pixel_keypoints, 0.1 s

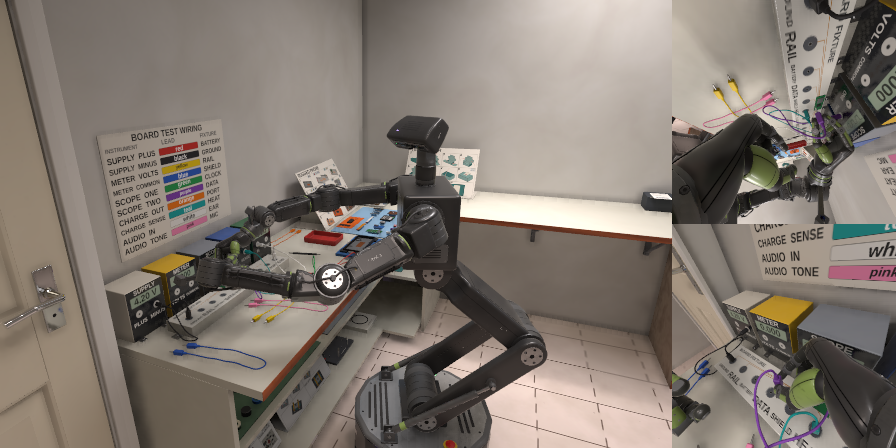R -355 148 1347, -1 90 -43, -100 2 8, 1, tips 14 35 124, 16 58 126, 7 45 64, -10 43 57, -22 41 52. L -293 114 1256, -1 -49 87, -26 -84 -47, 12, tips 15 -28 124, 15 -65 125, 6 -44 74, -10 -40 66, -22 -39 60. Base. Camera 665, -2 -95 -32

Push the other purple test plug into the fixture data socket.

R393522501390575501386575501t501508498i501492498m500500499r500500500l500500499 L392593500398547498404563502t500500500i500500500m500500500r500499499l500500500 B500500500
